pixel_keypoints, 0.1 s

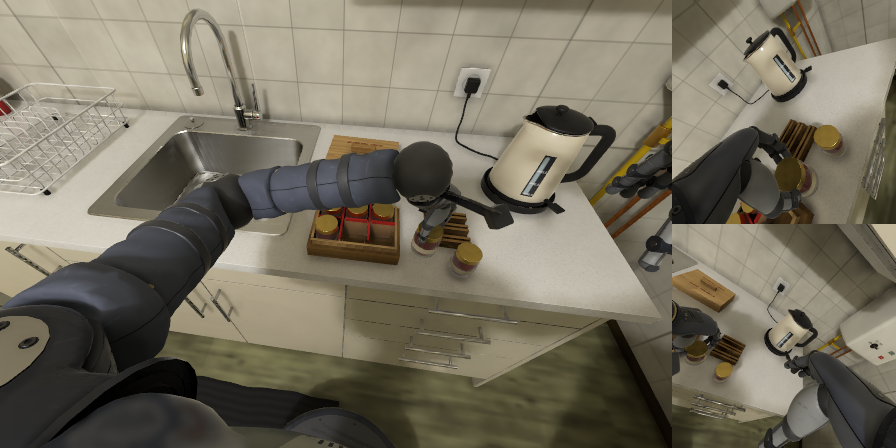R 344 -5 318, 0 65 76, 35 -71 61, 96, tips 15 -12 123, 21 106 124, 4 106 125, -13 107 122, -28 104 102. L 186 7 539, 0 64 77, -65 58 -49, 41, tips 15 -16 124, 24 -73 125, 6 -72 125, -9 -40 60, -21 -40 54. Camera 531, 0 -65 -76

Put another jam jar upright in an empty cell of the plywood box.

R889348499 L613407444587496460599476448t501485498i499508498m500507498r500499497l500499498
